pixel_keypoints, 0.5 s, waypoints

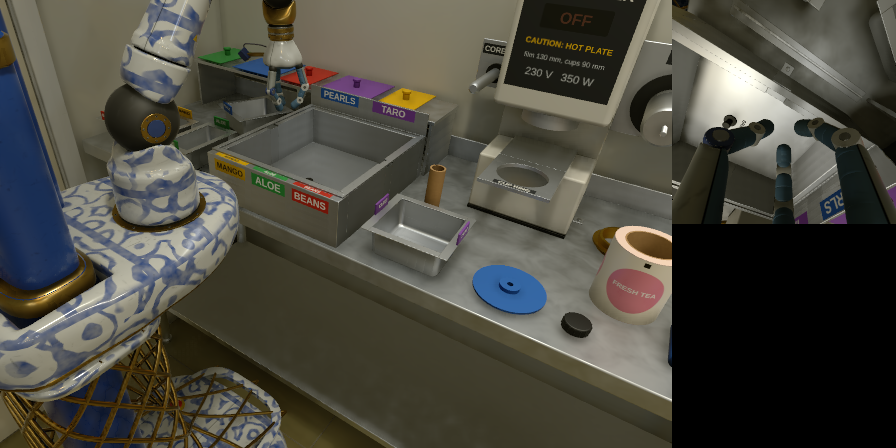R -125 -299 1149, 0 85 52, 53 -44 72, 27, tips 0 -22 147, 19 11 146, -18 10 146. Base. Camera 1425, 5 -83 -56

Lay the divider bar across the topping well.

R437223536431299541452296525t500500500i500500500m500500500 B500500500
